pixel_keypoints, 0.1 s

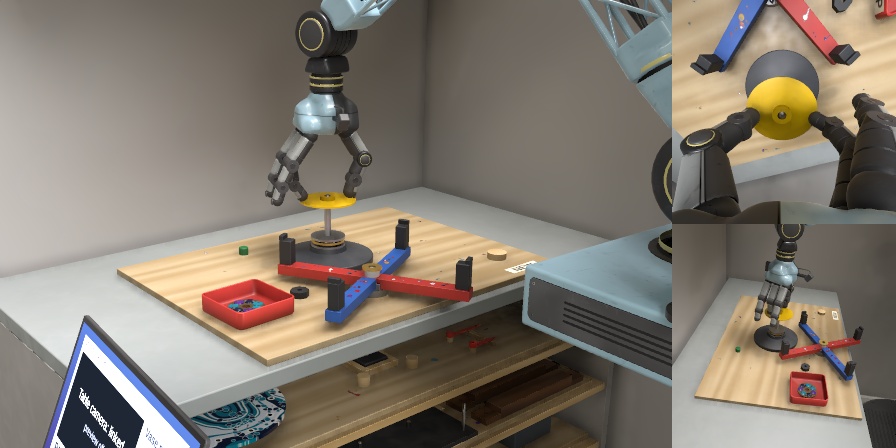R -18 -66 1608, -1 96 29, -96 7 -27, 67, tips 0 -45 176, 30 97 176, 0 45 178, -30 95 176. Camera 559, 0 -96 -29

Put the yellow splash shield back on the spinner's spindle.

R489358502508453501470456503t500516497i500500500m500473494r500500500
